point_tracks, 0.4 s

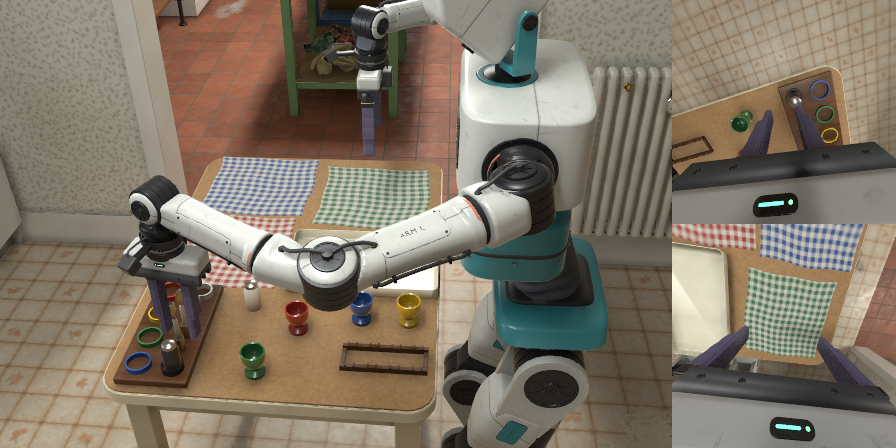R 82 -199 1747, 5 82 58, 14 -58 81, 128. L -265 176 1339, 4 82 57, -96 -13 26, 42. Base. Camera 1017, -5 -82 -58
0: (370.6, 84.1, 1.678)
1: (368.2, 150.2, 1.688)
2: (375.0, 118.0, 1.807)
10: (168.6, 270.7, 1.270)
11: (163.5, 322.8, 1.347)
12: (196.3, 328.9, 1.331)
base: (0.000, 0.000, 0.000)

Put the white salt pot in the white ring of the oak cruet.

0: (370.7, 84.1, 1.678)
1: (368.2, 150.2, 1.687)
2: (375.0, 118.0, 1.806)
10: (207.9, 256.5, 1.296)
11: (199.9, 308.1, 1.373)
12: (235.0, 313.6, 1.357)
